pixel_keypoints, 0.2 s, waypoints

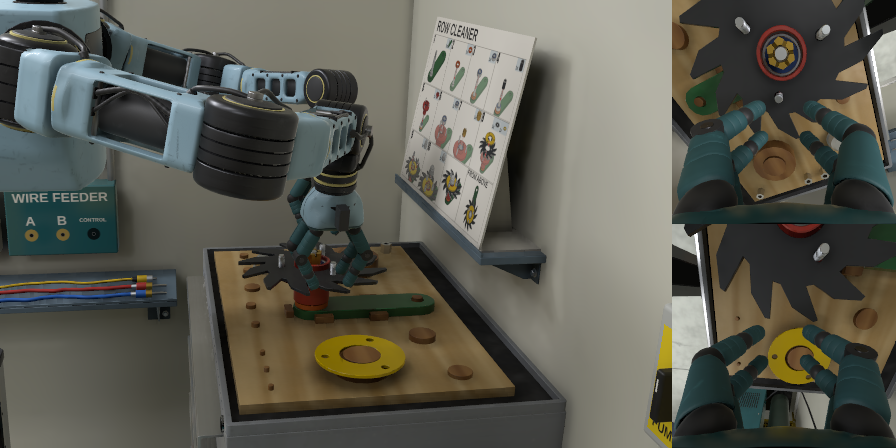R -12 71 1192, -7 90 42, 95 -6 29, 36, tips 18 -26 131, 19 26 131, -19 26 131, -19 -26 131. L -23 -2 1388, -6 98 17, -97 -10 22, 37, tips 19 27 131, 19 -26 131, -19 -26 131, -19 26 131. Base. Camera 563, 4 -95 -30

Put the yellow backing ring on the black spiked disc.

R547486482523610469547596486i500500500m500500500r500500500 L487383440468491451496499440t500499500i500500500m500500500 B500500500
